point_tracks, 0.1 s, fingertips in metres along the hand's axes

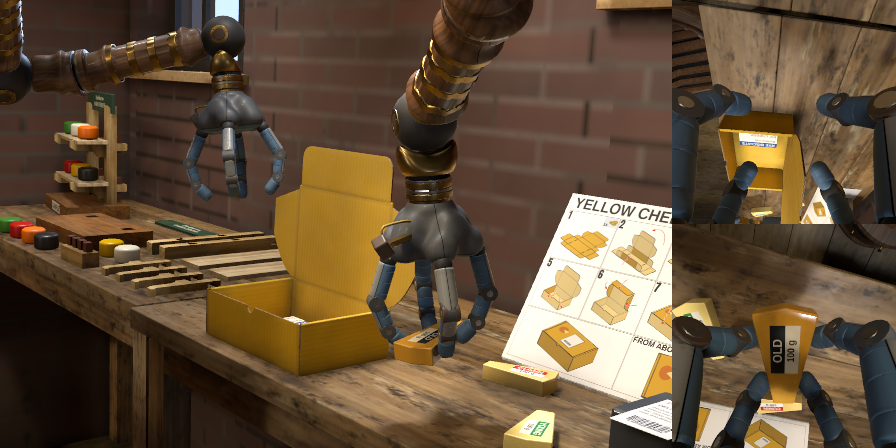R 134 144 1242, 8 97 22, -12 -21 97, 58, tips 0 -46 178, 46 2 178, 2 32 178, -32 -2 178. L -183 -66 1762, 10 100 0, 2 0 100, 98, tips 0 59 179, 58 0 178, 0 -59 178, -59 0 178. Base. Camera 452, 4 -99 -16
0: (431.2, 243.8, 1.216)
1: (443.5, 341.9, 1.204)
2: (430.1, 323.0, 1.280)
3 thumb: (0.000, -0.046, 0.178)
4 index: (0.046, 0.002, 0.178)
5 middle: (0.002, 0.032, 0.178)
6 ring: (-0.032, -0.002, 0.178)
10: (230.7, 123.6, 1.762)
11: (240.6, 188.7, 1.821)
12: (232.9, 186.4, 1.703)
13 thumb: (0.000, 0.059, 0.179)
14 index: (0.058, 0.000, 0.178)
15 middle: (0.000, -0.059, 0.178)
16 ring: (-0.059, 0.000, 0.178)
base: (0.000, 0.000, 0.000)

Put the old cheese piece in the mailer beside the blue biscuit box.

0: (404.4, 228.0, 1.246)
1: (416.3, 321.4, 1.245)
2: (408.4, 306.0, 1.306)
3 thumb: (0.000, -0.041, 0.176)
4 index: (0.039, -0.003, 0.176)
5 middle: (-0.003, 0.023, 0.174)
6 ring: (-0.024, 0.003, 0.174)
10: (230.9, 123.7, 1.763)
11: (240.8, 188.8, 1.822)
12: (233.1, 186.6, 1.703)
13 thumb: (0.000, 0.059, 0.178)
